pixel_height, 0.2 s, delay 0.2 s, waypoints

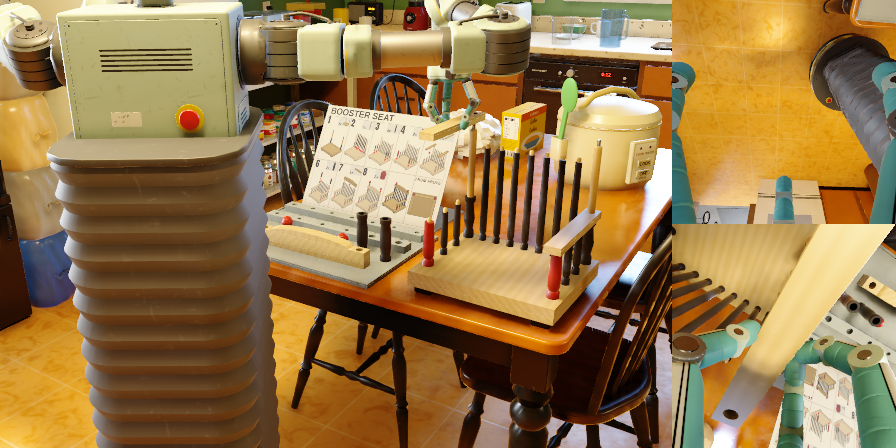R 236 366 1517, 5 100 -7, -81 8 58, 24, tips 0 -29 147, 6 14 140, -6 14 140. L -551 248 1763, 0 100 0, 100 0 -2, 142, tips 0 82 147, 71 -41 147, -71 -41 147. Base. Camera 712, -1 36 93, 100 2 0

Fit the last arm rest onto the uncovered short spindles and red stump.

R449132325499500501485t500532484i487480486m513480487 L106055464 B500500501
